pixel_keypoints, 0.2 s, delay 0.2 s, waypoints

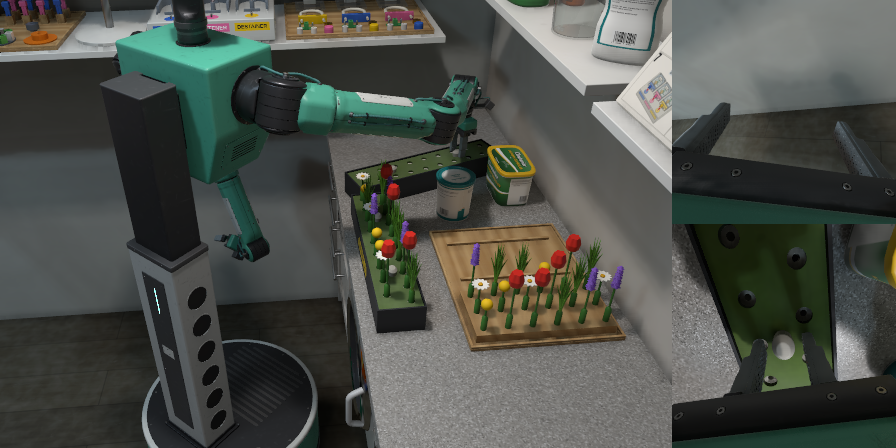R 381 -231 2012, 1 83 56, 42 50 -76, 38. L -376 77 2306, -53 -3 85, 76 43 49, 110. Base. Camera 1939, -2 -83 -56

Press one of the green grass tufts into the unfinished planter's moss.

R624327489615375489626387489 L409533500410541500380519500 B500500500
